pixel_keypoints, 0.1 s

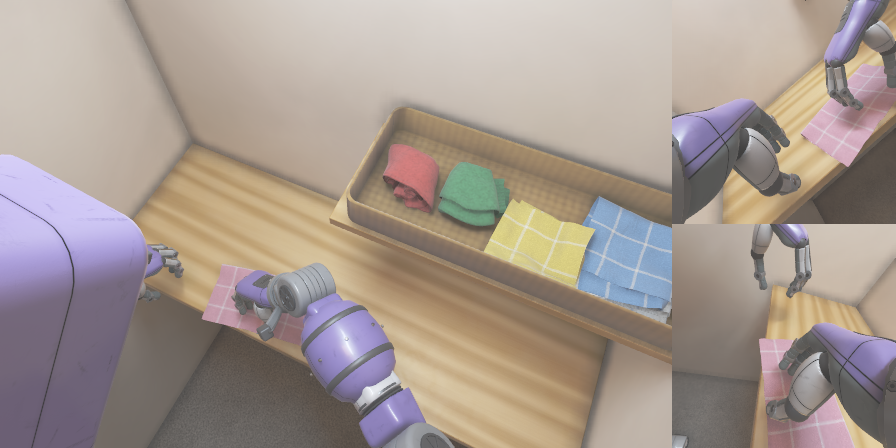R -151 176 939, -11 66 74, -72 -57 40, 46, tips 15 16 124, 21 77 126, 4 77 125, -13 78 122. L -319 110 935, 13 39 91, -60 76 -24, 39, tips 15 -20 124, 21 -74 125, 4 -74 126, -13 -75 122. Base. Camera 1748, -5 -49 -87

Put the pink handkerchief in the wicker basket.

R415583500435648508407616505t500500500i500500500m500500500r500500500 L297556500320603501339570499t500500500i500500500m500500500r500500500 B500500500
